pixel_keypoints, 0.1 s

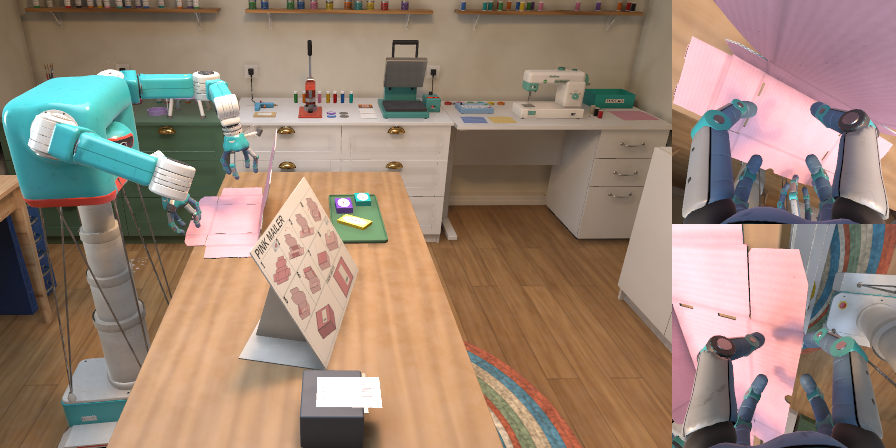R -457 0 1718, 35 80 48, -78 -3 62, 59, tips 0 -36 123, 36 0 123, 0 36 123, -36 0 123. L -308 -176 1805, 15 88 45, 97 -3 -26, 79, tips 0 46 124, 46 0 123, 0 -46 123, -46 0 123. Base. Camera 773, 1 -90 -43

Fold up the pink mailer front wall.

R332453507360500505343500508t500500500i501500500m500501500r499500500 L397380505421427515388435498t500500500i501500500m500499500r499500500 B500500500
